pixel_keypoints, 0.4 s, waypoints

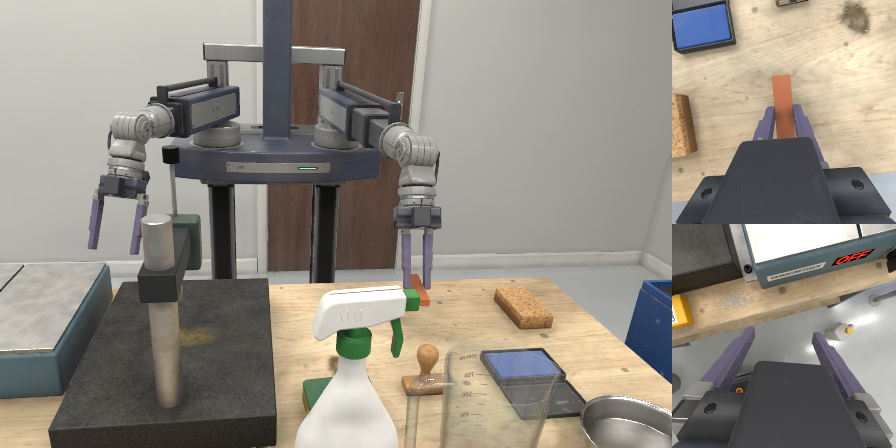R -441 44 1032, -12 99 -7, -98 -11 17, 80. L 146 106 942, -2 100 -8, -100 -2 -8, 24. Camera 492, 5 -93 -35

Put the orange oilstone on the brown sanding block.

R288443500 L652488519648585520659584519
